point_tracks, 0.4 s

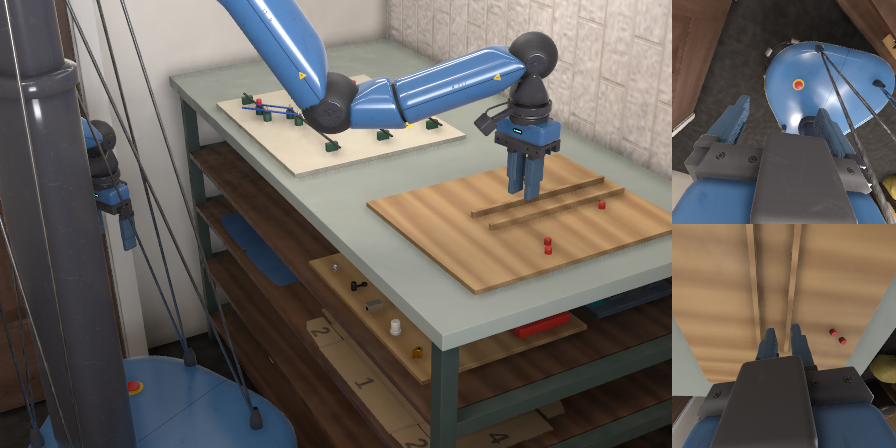R 309 -59 1521, 3 88 47, 65 33 -68, 22. L -471 27 1957, 4 89 46, 79 26 -56, 94. Base. Camera 1508, -4 -89 -46
0: (527.5, 118.5, 1.465)
1: (512.7, 183.0, 1.535)
2: (533.1, 191.0, 1.507)
10: (103.7, 184.2, 1.901)
11: (130.1, 242.9, 1.925)
12: (95.0, 228.5, 1.989)
base: (0.000, 0.000, 0.000)

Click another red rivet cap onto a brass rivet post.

0: (551.1, 141.7, 1.404)
1: (535.1, 208.0, 1.474)
2: (556.9, 216.6, 1.445)
10: (103.6, 184.2, 1.901)
11: (130.1, 242.9, 1.925)
12: (94.9, 228.5, 1.989)
